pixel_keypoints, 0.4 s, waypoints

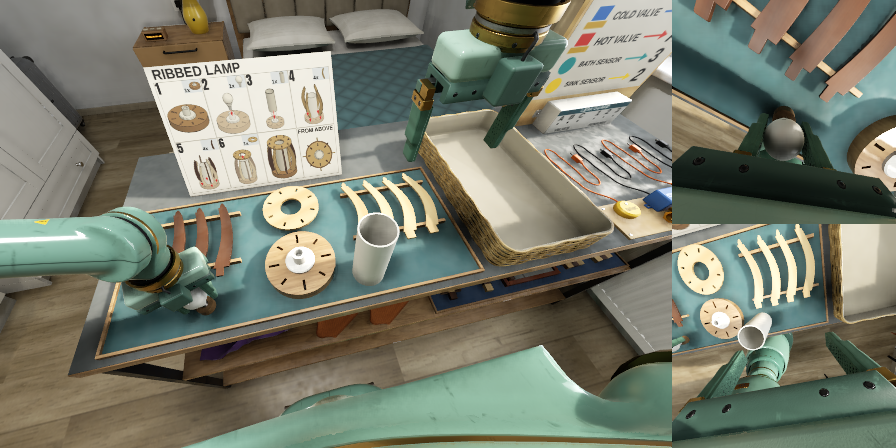R 155 -107 334, -1 57 82, 97 -19 14, 110. L -262 143 481, 0 57 82, 84 -45 31, 44. Base. Camera 524, 0 -58 -82

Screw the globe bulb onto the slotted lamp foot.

R666219499 L315527350373567384343595381 B500500500
